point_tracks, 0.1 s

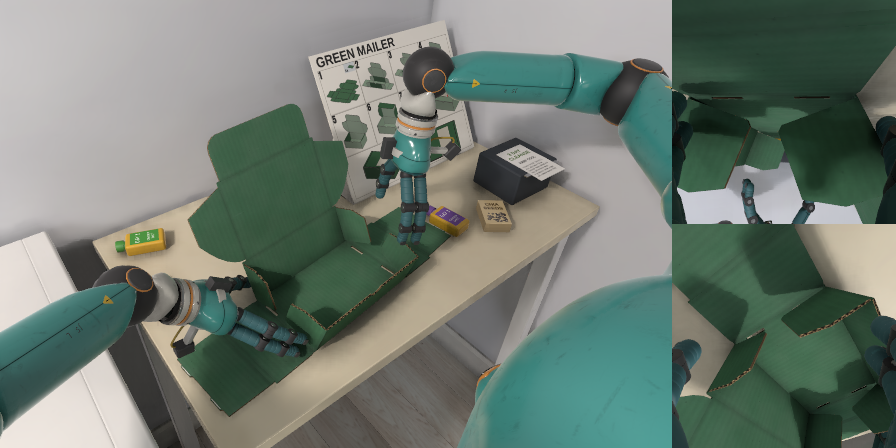R 98 -20 828, -14 83 54, 26 56 -79, 120, tips 0 -69 145, 12 68 146, -12 67 146. L -103 135 754, 61 21 76, -59 -52 62, 126, tips 0 76 145, 12 -75 146, -12 -75 146. Base. Camera 617, 2 -77 -64
0: (409.5, 145.7, 0.762)
1: (379.7, 189.7, 0.883)
2: (409.3, 235.0, 0.773)
3: (0.000, -0.069, 0.145)
4: (0.012, 0.068, 0.146)
5: (-0.012, 0.067, 0.146)
10: (203.5, 303.9, 0.663)
11: (245.0, 282.4, 0.800)
12: (292.9, 342.9, 0.709)
13: (0.000, 0.076, 0.145)
14: (0.012, -0.075, 0.146)
15: (-0.012, -0.075, 0.146)
base: (0.000, 0.000, 0.000)

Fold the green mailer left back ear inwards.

0: (404.3, 152.2, 0.770)
1: (370.7, 194.9, 0.887)
2: (410.4, 239.9, 0.785)
5: (-0.012, 0.068, 0.146)
10: (203.6, 303.9, 0.663)
11: (245.0, 282.4, 0.800)
12: (292.9, 343.0, 0.709)
